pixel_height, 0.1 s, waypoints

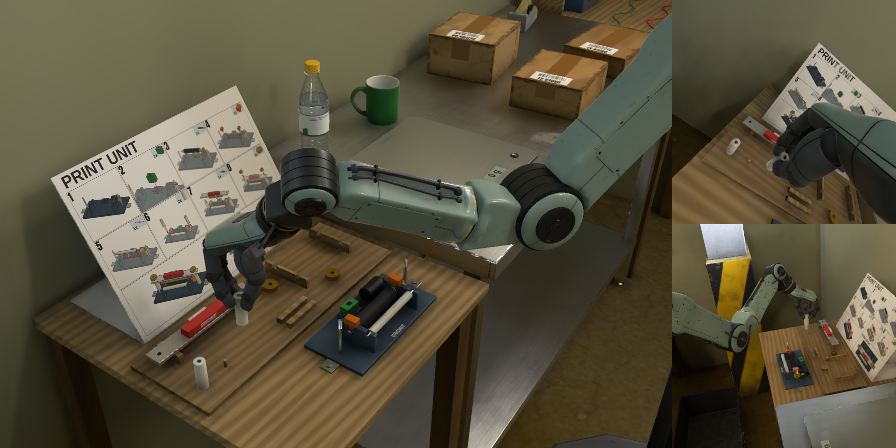R -155 718 880, -1 100 0, -81 -1 59, 7, tips 20 43 148, 31 66 150, 8 71 150, -13 51 68. Base. Camera 813, -1 56 83, 100 2 0

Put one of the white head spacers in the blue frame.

R317260105501500500493t501512496i499495498m500492497r500501499 B500500500
